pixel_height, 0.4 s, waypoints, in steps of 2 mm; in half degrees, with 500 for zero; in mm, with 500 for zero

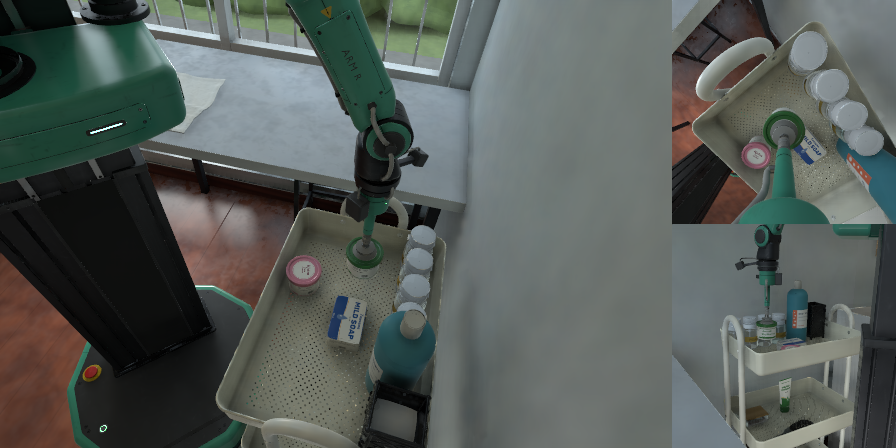R 82 577 440, 0 100 1, 67 0 -74, 0. Camera 1388, 4 75 66, 100 -5 0

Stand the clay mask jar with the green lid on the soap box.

R351290403500500501500
